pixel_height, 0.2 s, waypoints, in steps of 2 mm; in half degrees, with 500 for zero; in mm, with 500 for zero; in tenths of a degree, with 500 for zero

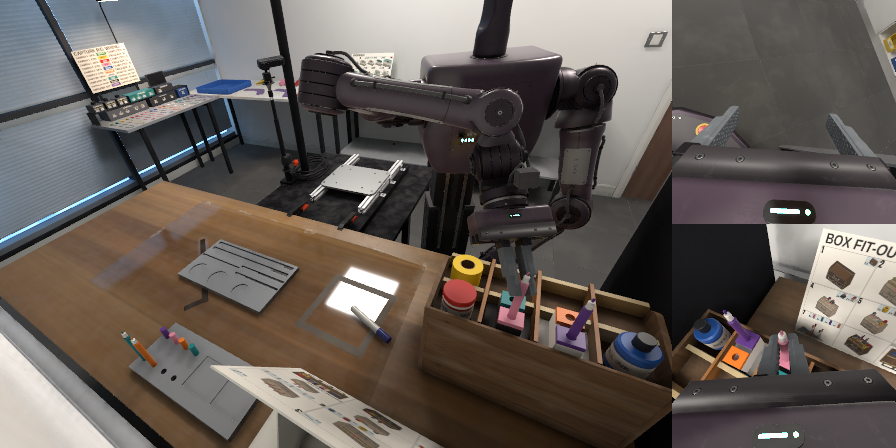R 243 379 313, 0 64 -77, -100 0 -1, 11. L 622 962 834, 68 72 14, 54 -36 -77, 110. Base. Camera 1576, -6 60 80, 100 10 0

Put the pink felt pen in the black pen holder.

R520289596500500500489 L517279307 B500500500
